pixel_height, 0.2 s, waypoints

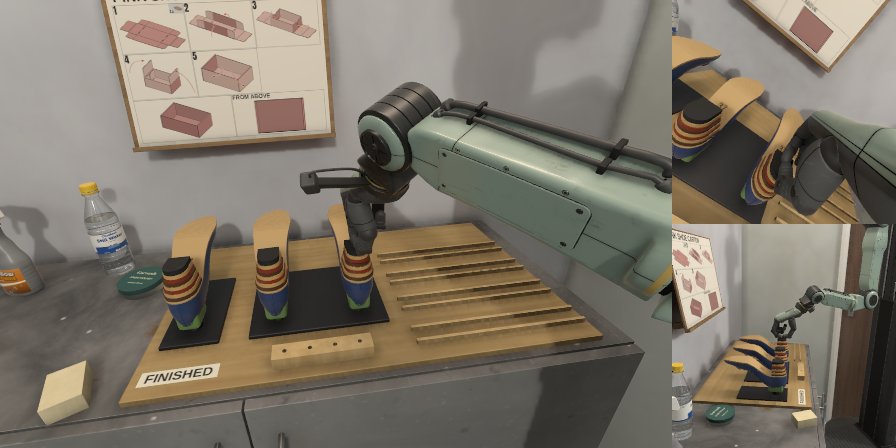R 25 275 479, -2 100 9, -12 -9 99, 0, tips 22 48 126, 25 64 129, 8 52 89, -14 49 79. Base. Camera 423, -2 43 90, 100 5 0

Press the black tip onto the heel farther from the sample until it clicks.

R358246148499500499512t501483504i497518502m500500500r500500499 B500500500
